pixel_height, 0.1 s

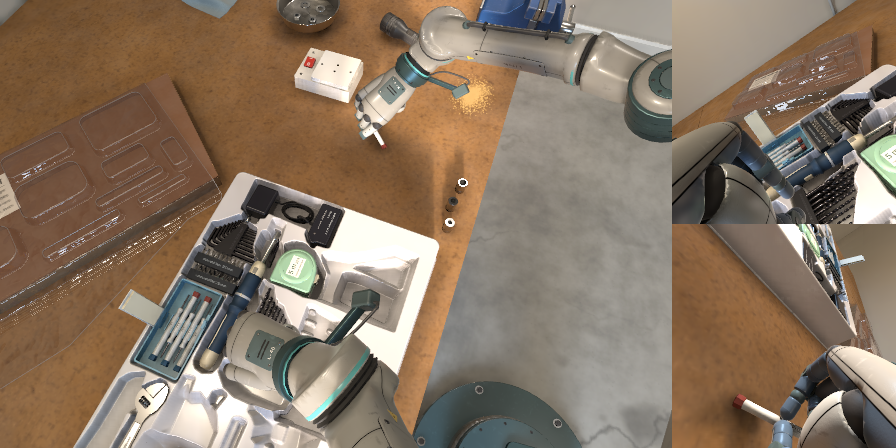R 61 708 561, -22 95 22, -71 0 -70, 0, tips 18 38 104, 19 54 103, 7 33 76, -8 29 69, -17 31 61. L -95 585 120, -2 99 15, 93 8 -36, 0, tips 15 -35 122, 16 -60 122, 6 -36 87, -9 -32 78, -18 -32 70. Camera 738, -2 90 44, 100 2 0

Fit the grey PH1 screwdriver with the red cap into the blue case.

R375136030500477500501t501505497i501496498m500500497r500500497l501500498 L270337153t500500500i500500500m500500500r500500499l500500501
